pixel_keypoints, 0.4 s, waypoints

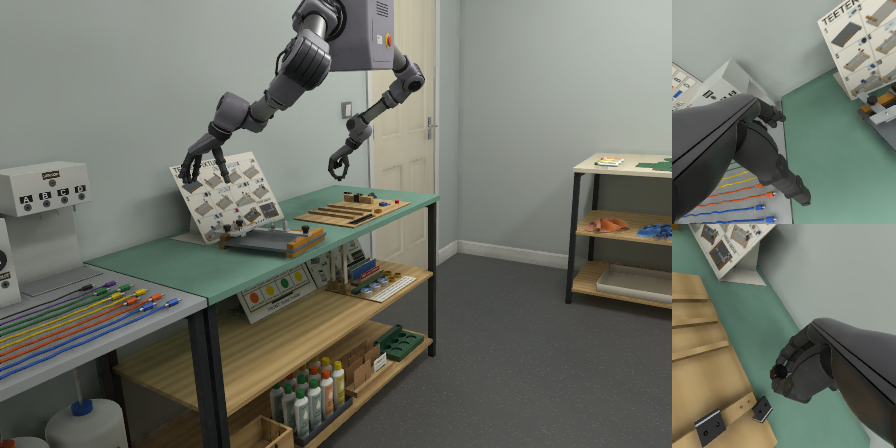R 15 -211 2411, 4 96 27, -100 3 6, 16, tips 14 30 124, 22 63 126, 5 60 124, -12 41 58, -27 39 53. L -361 -128 1559, 4 96 26, 93 5 -36, 96, tips 15 12 123, 26 -105 124, 5 -106 125, -16 -106 122, -40 -102 103. Base. Camera 541, -4 -97 -26

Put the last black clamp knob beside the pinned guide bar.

R502384500505425502501425497t503520494i499488496m500493497r500502498l500501498 L369368500391432500356431500 B500500500
